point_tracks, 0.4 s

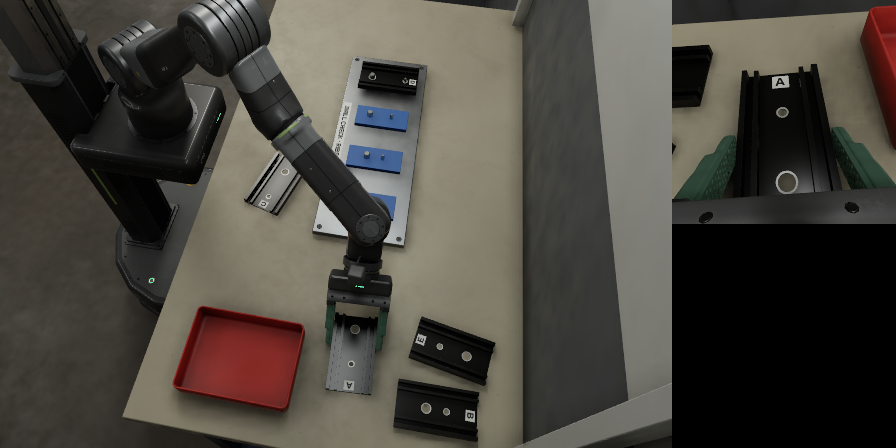R 33 209 932, -10 98 18, -99 -11 6, 80. Base. Camera 929, 0 -50 -87
0: (360.2, 274.3, 0.911)
1: (380.4, 341.3, 0.929)
2: (325.9, 334.4, 0.936)
base: (0.000, 0.000, 0.000)

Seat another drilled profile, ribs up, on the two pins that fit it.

0: (360.5, 270.1, 0.898)
1: (375.5, 337.5, 0.917)
2: (331.1, 331.9, 0.922)
